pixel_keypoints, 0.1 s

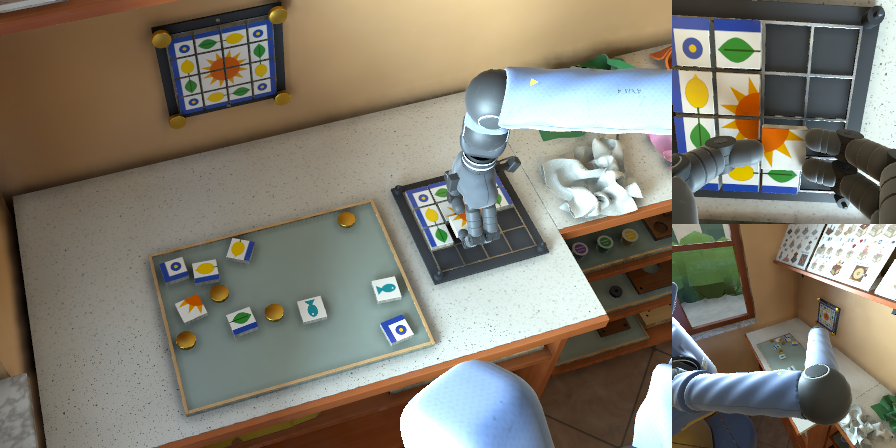R 240 -2 1634, -1 59 81, 30 77 -56, 36, tips 0 -30 159, 15 28 160, -15 28 160. Base. Camera 1358, 1 -59 -81

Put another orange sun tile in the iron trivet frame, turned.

R634444504621488503630514508t500507497i500494497m500494498 B500500500
